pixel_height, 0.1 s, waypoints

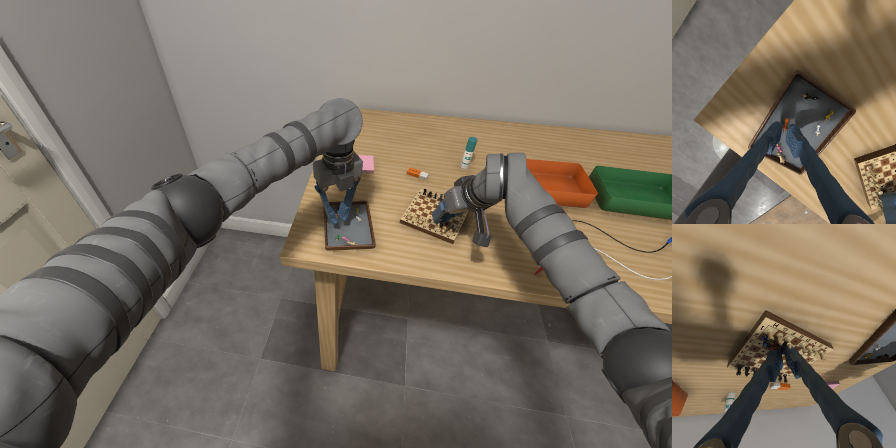R 257 589 606, -16 86 49, -97 -3 -25, 4. L 4 583 602, 0 100 0, 90 0 43, 7. Camera 629, 0 71 70, 100 0 0

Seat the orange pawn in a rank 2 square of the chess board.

R440216035500499501501 L339214056509504488501
